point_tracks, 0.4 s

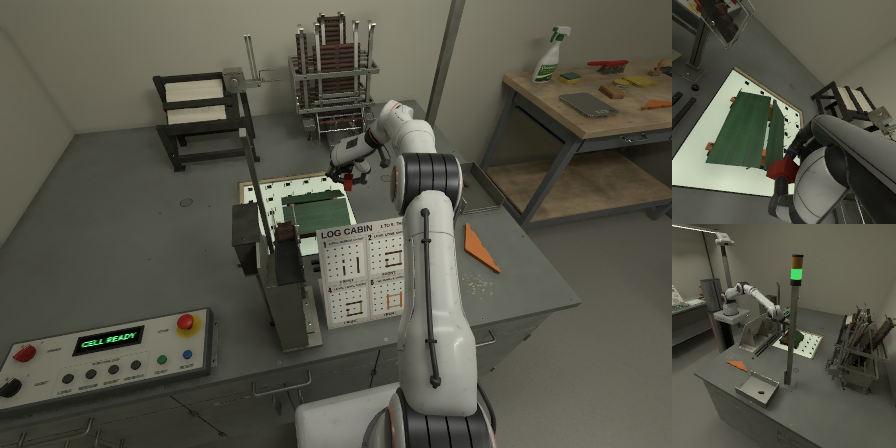R 42 -140 1077, 6 54 84, -99 -10 13, 10, tips 25 44 155, 25 86 156, 9 64 89, -14 60 79, -31 60 72. Base. Head -12 47. Camera 1642, 0 -68 -73
0: (346.1, 157.0, 0.976)
1: (351.5, 182.4, 1.075)
2: (342.8, 181.7, 1.079)
3: (0.025, 0.044, 0.155)
4: (0.025, 0.086, 0.156)
5: (0.009, 0.064, 0.089)
6: (-0.014, 0.060, 0.079)
7: (-0.031, 0.060, 0.072)
base: (0.000, 0.000, 0.000)
head: (-0.208, 0.821)

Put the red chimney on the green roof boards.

0: (316.1, 163.1, 0.951)
1: (319.9, 187.4, 1.054)
2: (313.9, 188.0, 1.052)
3: (0.025, 0.049, 0.153)
4: (0.026, 0.081, 0.154)
head: (-0.205, 0.819)
